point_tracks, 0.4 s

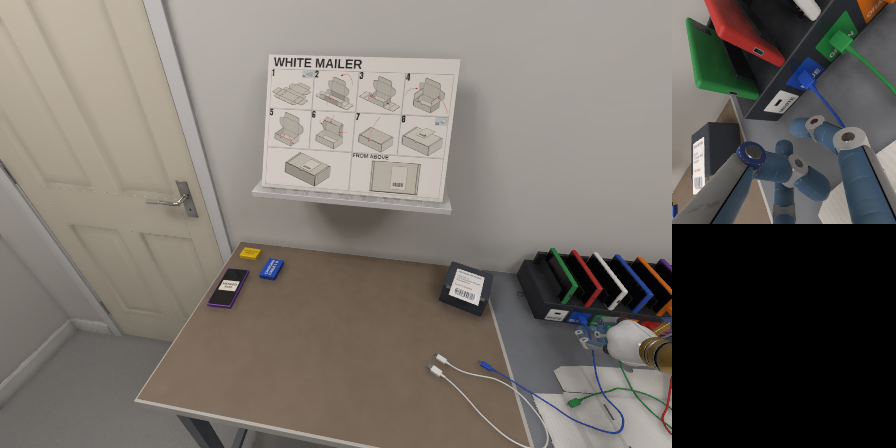R 610 248 727, 1 2 100, 3 100 -2, 23, tips 0 28 102, 13 8 146, -13 8 146. Base. Camera 720, 0 -80 -60
0: (637.4, 345.0, 0.607)
1: (587.4, 316.6, 0.728)
2: (588.2, 334.7, 0.727)
3: (0.000, 0.028, 0.102)
4: (0.013, 0.008, 0.146)
5: (-0.013, 0.008, 0.146)
base: (0.000, 0.000, 0.000)

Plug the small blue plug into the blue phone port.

0: (625.1, 352.2, 0.595)
1: (565.1, 327.5, 0.714)
2: (570.2, 345.6, 0.711)
3: (0.000, 0.028, 0.103)
5: (-0.012, 0.008, 0.146)
